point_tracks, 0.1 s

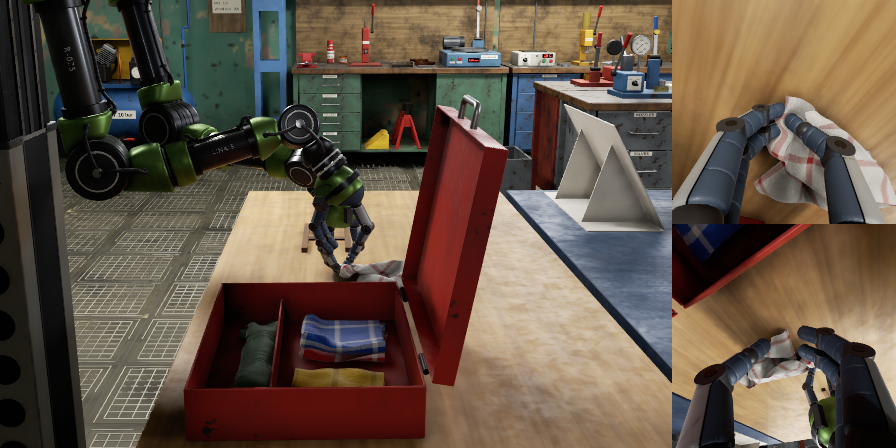R 13 39 1459, 7 91 42, -93 -10 36, 30, tips 0 -24 145, 12 23 146, -12 23 147. L 11 87 1660, 0 96 27, 91 -11 39, 0, tips 0 9 146, 12 -7 147, -12 -4 147. Base. Camera 545, 0 -96 -27
0: (337.8, 184.0, 1.408)
1: (354.7, 245.8, 1.450)
2: (329.7, 242.9, 1.468)
3: (0.000, -0.024, 0.145)
4: (0.012, 0.023, 0.146)
5: (-0.012, 0.023, 0.147)
10: (340.1, 209.1, 1.628)
11: (344.4, 263.9, 1.664)
12: (335.7, 265.1, 1.656)
13: (0.000, 0.009, 0.146)
14: (0.012, -0.007, 0.147)
15: (-0.012, -0.004, 0.147)
base: (0.000, 0.000, 0.000)

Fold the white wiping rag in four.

0: (337.7, 183.8, 1.409)
1: (354.7, 245.6, 1.450)
2: (329.6, 242.7, 1.468)
3: (0.000, -0.024, 0.146)
10: (342.6, 204.3, 1.645)
11: (347.0, 258.8, 1.680)
12: (338.0, 259.7, 1.674)
13: (0.000, -0.009, 0.137)
14: (0.012, 0.008, 0.140)
15: (-0.012, 0.009, 0.140)
